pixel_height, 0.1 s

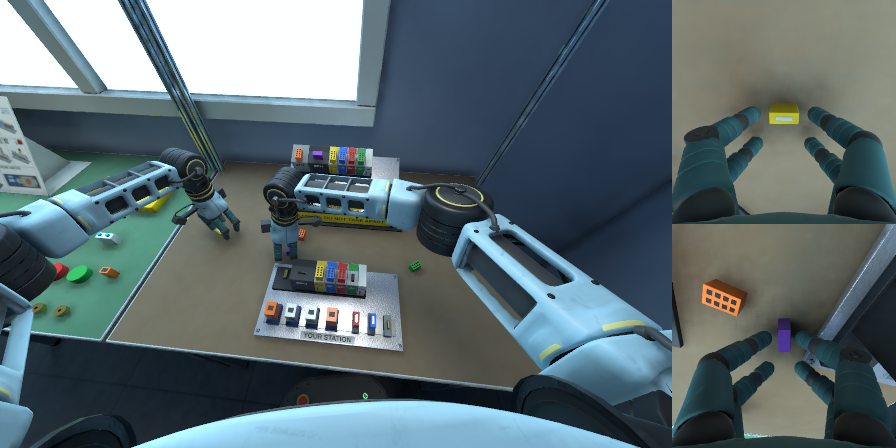R -142 526 325, -18 98 -5, 25 0 -97, 22, tips 19 -19 130, 19 19 130, -19 19 130, -19 -19 130. L -331 528 405, 0 100 0, -83 0 56, 46, tips 19 31 131, 19 -31 131, -19 -31 131, -19 31 131. Base. Camera 551, 0 78 62, 100 0 0

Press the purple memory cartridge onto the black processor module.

R283249025500500500508t500496502i500504502m500504502r500495501 L223226024500500500501t500500500i500499499m500501500r500500500 B500500500
